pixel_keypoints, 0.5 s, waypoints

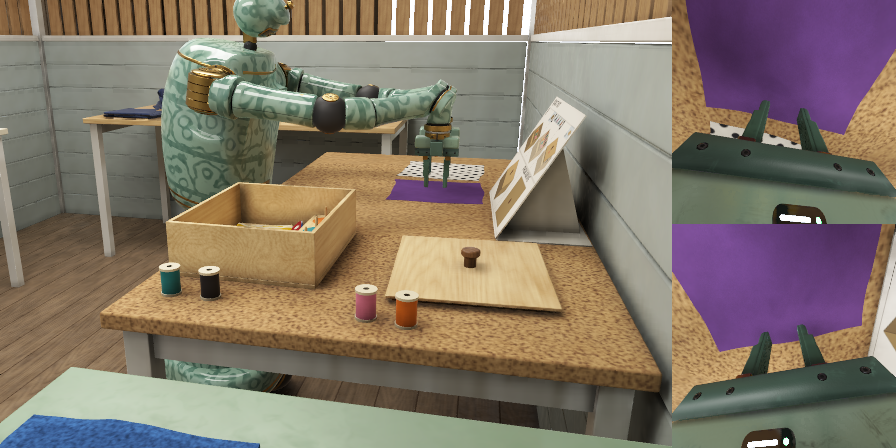R 261 -109 1597, 1 96 28, 98 4 -18, 37. L 296 -158 1765, 0 96 29, -98 -5 18, 40. Base. Camera 1202, 0 -96 -29

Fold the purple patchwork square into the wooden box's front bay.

R600388508587454507608455508 L602372508589433507610434507 B500500500
